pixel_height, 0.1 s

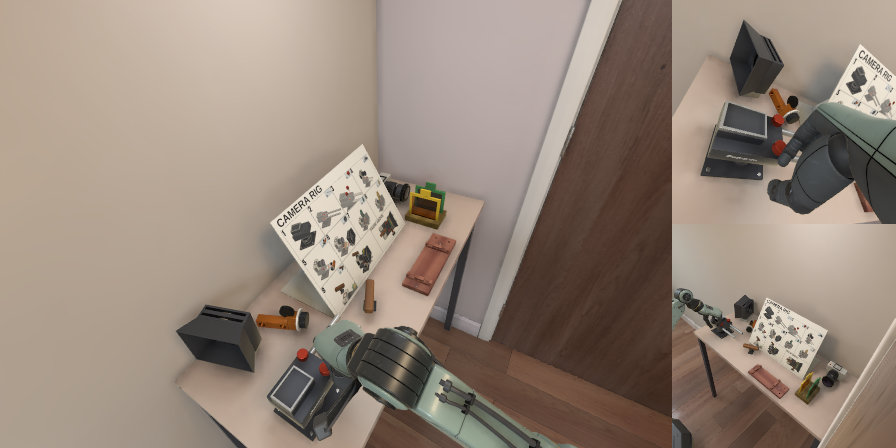R -48 592 276, 0 100 0, -51 0 86, 11, tips 20 34 148, 21 74 149, 8 53 79, -13 51 70. Base. Camera 704, -6 63 77, 100 10 0

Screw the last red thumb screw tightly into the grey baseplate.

R336382110500499500499t500500500i501501501m500500500r500500500 B500500501
